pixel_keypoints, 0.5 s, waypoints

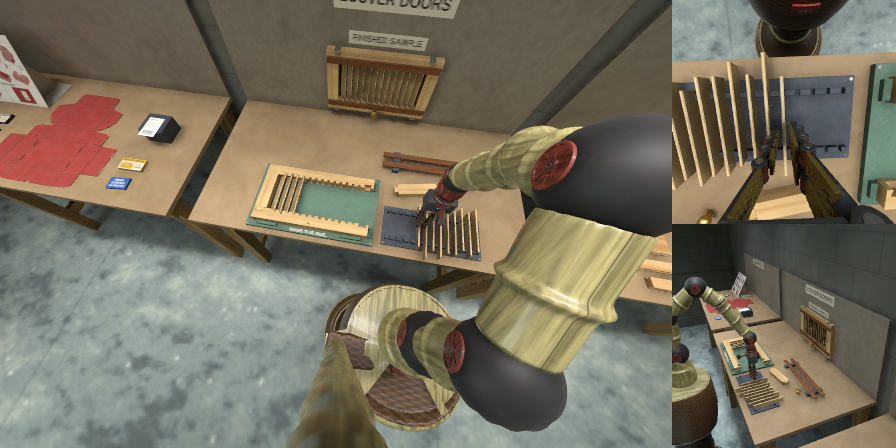R 332 -11 855, 0 41 91, -98 -17 7, 16. Base. Head 11 66. Camera 847, 0 -41 -91

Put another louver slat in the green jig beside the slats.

R595478532585499529580498527 B500500500
